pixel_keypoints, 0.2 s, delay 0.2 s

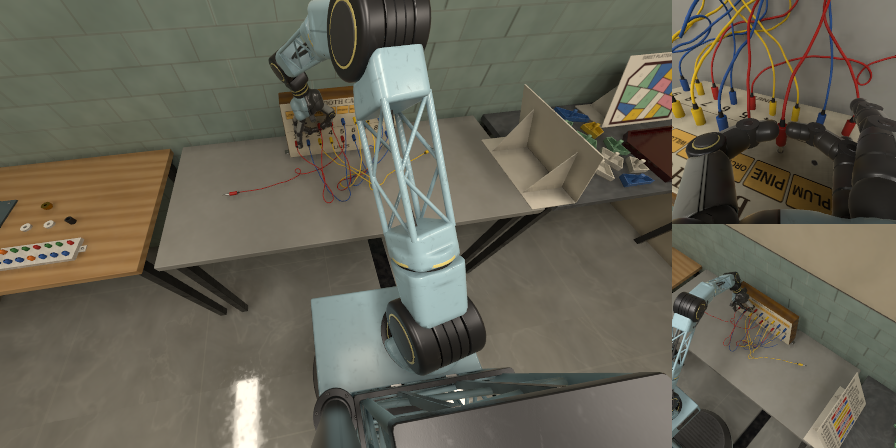R -65 -376 960, 29 36 89, -93 34 16, 7, tips 0 -18 157, 30 95 176, 0 12 160, -30 94 176. Base. Camera 781, 0 -53 -85

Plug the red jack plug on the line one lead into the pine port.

R471321503484355504481358502t500511494i500500500m500480488 B500500500
